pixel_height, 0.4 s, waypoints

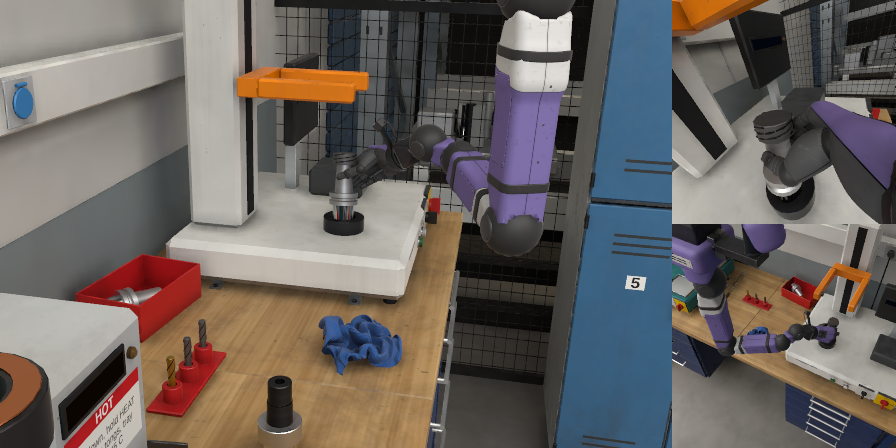R 34 441 1580, -76 64 10, 7 -7 100, 26, tips 30 29 120, 19 72 123, 3 68 122, -12 59 118, -28 66 108. Base. Camera 662, 1 33 94, 100 -2 0

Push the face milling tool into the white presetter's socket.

R346175221500500500485t498541475i501471491m501488496r500501500l500500500 B500500500
